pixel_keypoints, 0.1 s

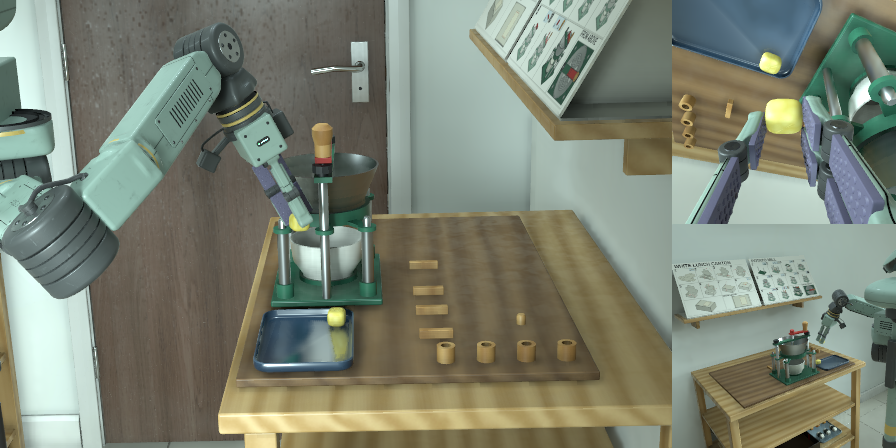R -54 -19 1479, 45 82 36, -32 -23 92, 28. Base. Camera 589, -3 -96 -29

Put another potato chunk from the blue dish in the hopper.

R412323523455439520447430518 B500500500
